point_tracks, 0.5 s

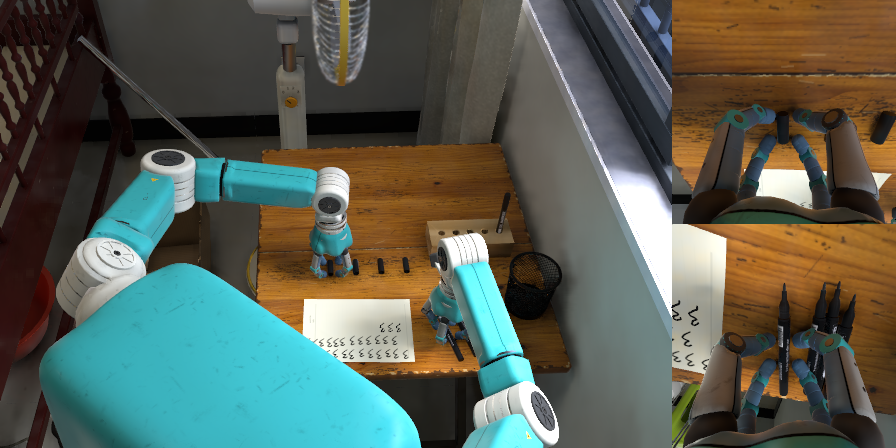R 212 200 1315, 0 69 72, 88 34 -33, 30, tips 0 -21 123, 21 0 123, 0 22 123, -22 0 123. L -11 87 1421, 0 68 73, 68 -54 50, 30, tips 0 22 123, 22 0 123, 0 -22 123, -21 0 123. Base. Camera 1773, 0 -68 -73
0: (454.5, 289.0, 1.228)
1: (434.6, 323.3, 1.323)
2: (459.1, 333.5, 1.307)
3: (0.000, -0.021, 0.123)
4: (0.021, 0.000, 0.123)
5: (0.000, 0.022, 0.123)
6: (-0.022, 0.000, 0.123)
10: (329.8, 225.6, 1.333)
11: (338.1, 258.5, 1.434)
12: (321.5, 272.4, 1.409)
13: (0.000, 0.022, 0.123)
14: (0.022, 0.000, 0.123)
15: (0.000, -0.022, 0.123)
16: (-0.021, 0.000, 0.123)
base: (0.000, 0.000, 0.000)

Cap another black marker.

0: (454.6, 289.3, 1.230)
1: (437.6, 324.8, 1.323)
2: (456.2, 332.5, 1.311)
3: (0.000, -0.015, 0.123)
4: (0.014, 0.000, 0.123)
5: (0.000, 0.015, 0.123)
6: (-0.015, 0.000, 0.123)
10: (329.6, 226.7, 1.336)
11: (335.5, 261.6, 1.433)
12: (323.7, 271.4, 1.415)
13: (0.000, 0.013, 0.123)
14: (0.015, 0.000, 0.123)
15: (0.000, -0.014, 0.123)
16: (-0.014, 0.000, 0.123)
